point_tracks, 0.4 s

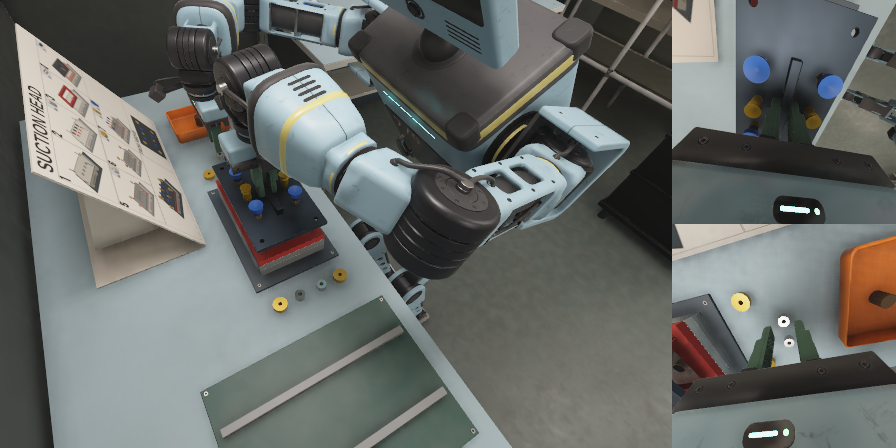R -267 -185 806, -6 61 79, -50 -70 50, 30. L -125 -66 642, -5 61 79, 86 -37 34, 12. Base. Camera 589, 6 -61 -79
0: (203.4, 92.4, 0.711)
1: (219.6, 147.0, 0.793)
2: (212.2, 134.1, 0.818)
10: (256.7, 131.1, 0.547)
11: (273.1, 182.9, 0.647)
12: (256.7, 188.9, 0.636)
base: (0.000, 0.000, 0.000)

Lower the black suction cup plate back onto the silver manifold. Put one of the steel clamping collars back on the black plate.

0: (203.9, 92.4, 0.711)
1: (220.0, 147.1, 0.793)
2: (212.5, 134.1, 0.818)
10: (255.3, 131.3, 0.554)
11: (268.5, 183.5, 0.653)
12: (258.2, 187.2, 0.646)
